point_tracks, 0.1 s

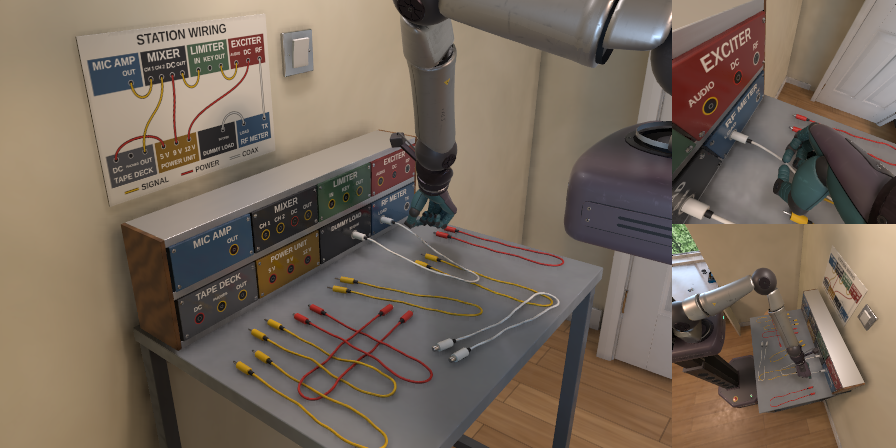R 167 11 1293, -39 81 45, 65 -10 75, 0, tips 18 37 105, 19 57 106, 6 43 73, -10 40 65, -21 39 59. Base. Camera 594, -3 -91 -41
0: (439.4, 181.1, 1.239)
1: (410.6, 228.5, 1.285)
2: (415.8, 227.5, 1.300)
3: (0.018, 0.037, 0.105)
4: (0.019, 0.057, 0.106)
5: (0.006, 0.043, 0.073)
6: (-0.010, 0.040, 0.065)
7: (-0.021, 0.039, 0.059)
base: (0.000, 0.000, 0.000)

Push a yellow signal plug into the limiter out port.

0: (446.1, 186.5, 1.203)
1: (416.8, 233.9, 1.256)
2: (422.1, 232.2, 1.270)
4: (0.019, 0.057, 0.107)
5: (0.006, 0.044, 0.074)
6: (-0.010, 0.040, 0.066)
